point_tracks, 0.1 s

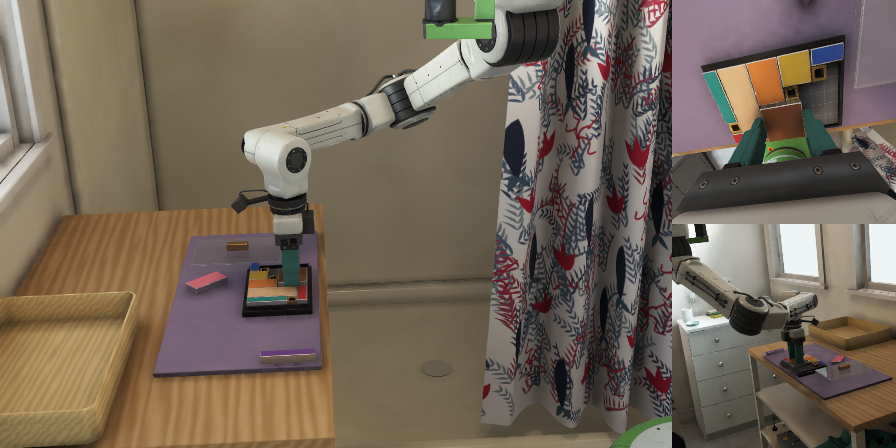R -81 87 1707, 4 92 39, -3 -39 92, 52. Base. Camera 792, -4 -92 -39
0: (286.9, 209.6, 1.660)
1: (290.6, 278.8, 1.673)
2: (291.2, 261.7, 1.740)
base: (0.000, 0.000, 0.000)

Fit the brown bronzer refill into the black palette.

0: (286.4, 211.1, 1.660)
1: (290.2, 279.6, 1.676)
2: (290.7, 263.8, 1.737)
